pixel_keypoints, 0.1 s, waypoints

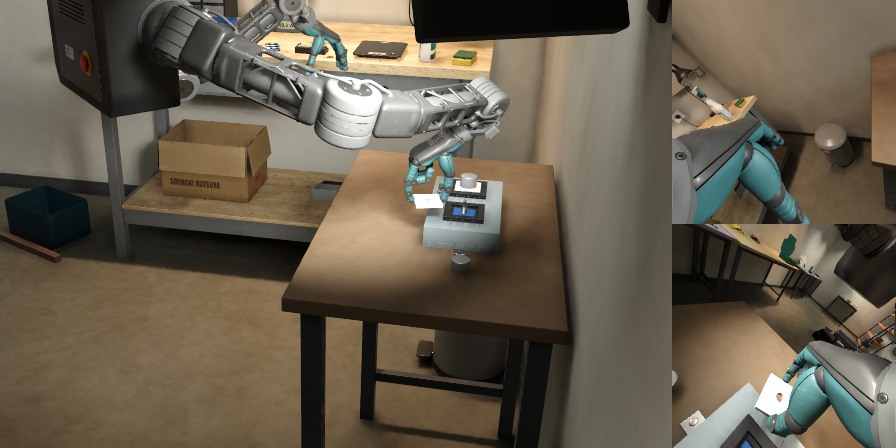R 185 -57 1659, -2 90 43, -100 2 -8, 33, tips 15 13 125, 15 79 125, 6 44 68, -10 42 60. L -26 -415 2189, -1 91 42, -82 23 -52, 96, tips 15 12 123, 21 -106 124, 4 -106 125, -13 -107 122. Base. Camera 740, 1 -91 -42

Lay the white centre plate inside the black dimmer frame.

R627363502632448498614446505t499505500i500497500m500500500r500500500 L490201500 B500500500
